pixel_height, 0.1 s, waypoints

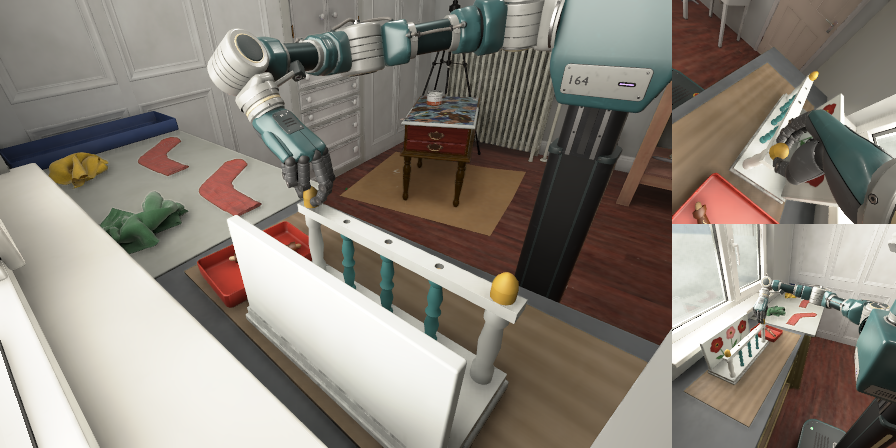R -59 277 518, 0 100 0, 77 -1 -64, 20, tips 15 31 123, 24 66 125, 6 65 124, -10 40 63, -21 39 56. Base. Camera 484, -3 55 84, 100 5 0

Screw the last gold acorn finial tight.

R309191208501569501485t502516495i499490498m499491497r500500496l500500498 B500499500
